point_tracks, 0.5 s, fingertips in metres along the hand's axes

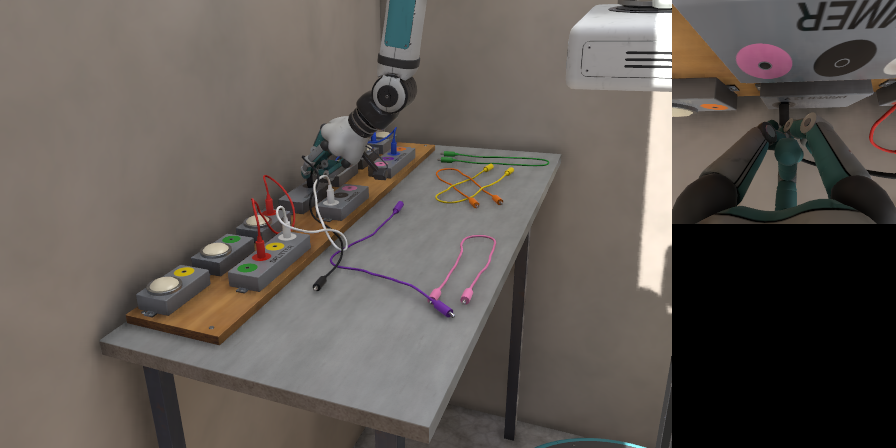R -48 -107 1319, -62 55 56, -78 -42 -46, 24, tips 0 22 115, -5 4 131, 9 12 147, 15 -17 85, -14 -5 147. Base. Camera 473, -5 -92 -38
0: (348.6, 135.0, 1.252)
1: (320.2, 175.9, 1.329)
2: (303.4, 166.3, 1.309)
3 thumb: (0.000, 0.022, 0.115)
4 index: (-0.005, 0.004, 0.131)
5 middle: (0.009, 0.012, 0.147)
6 ring: (0.015, -0.017, 0.085)
7 little: (-0.014, -0.005, 0.147)
base: (0.000, 0.000, 0.000)

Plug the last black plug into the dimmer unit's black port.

0: (352.8, 122.6, 1.230)
1: (324.2, 165.5, 1.307)
2: (307.1, 155.7, 1.287)
3 thumb: (0.000, 0.024, 0.111)
4 index: (-0.014, 0.004, 0.121)
5 middle: (0.008, 0.012, 0.147)
6 ring: (0.012, -0.017, 0.093)
7 little: (-0.013, -0.005, 0.146)
